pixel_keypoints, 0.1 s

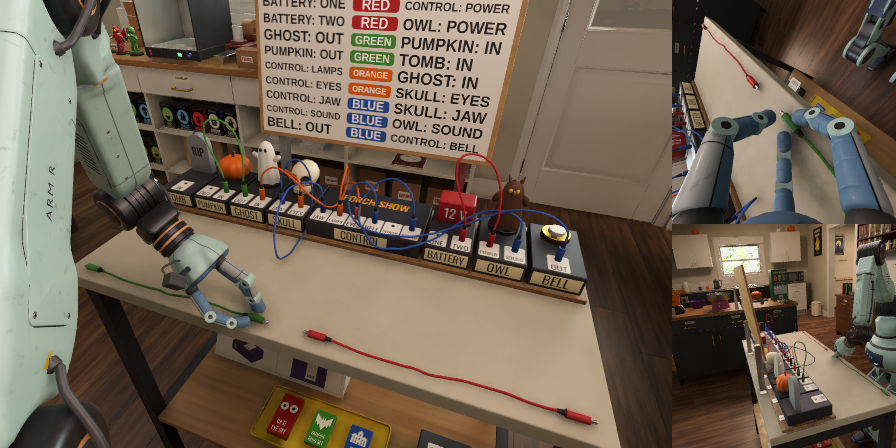R -137 138 624, 70 70 15, -62 47 63, 22, tips 0 -19 147, 17 10 147, -17 10 146. Base. Camera 491, 0 -83 -56

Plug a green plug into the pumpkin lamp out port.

R361555504t500499500i501500500m500500500 B500500500
